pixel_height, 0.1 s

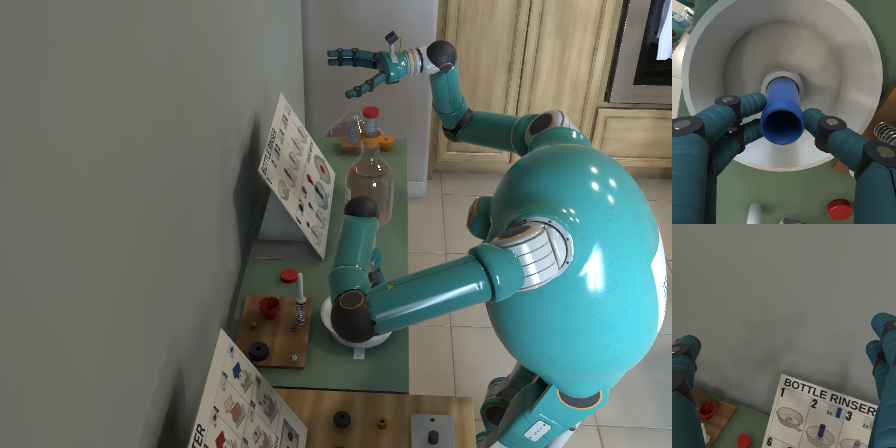R 8 778 1692, -96 7 -26, -26 -16 95, 126, tips 0 -75 146, 12 74 147, -12 74 147. L 44 1187 1401, 0 100 0, -96 -1 -29, 26, tips 0 22 146, 12 -21 147, -12 -20 147. Base. Camera 1269, -1 57 82, 100 1 0

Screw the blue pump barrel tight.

R342074491 L359299081500550500483t500487495i500510496m500510496 B500500500
